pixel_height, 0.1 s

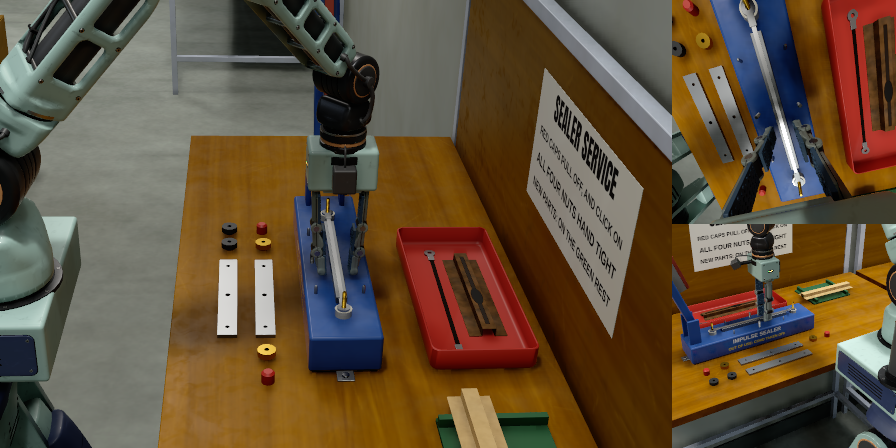R 32 718 1236, 0 100 0, 100 0 9, 35. Base. Camera 806, 2 47 88, 100 -4 0

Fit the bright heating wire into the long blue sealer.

R336256090500500500501
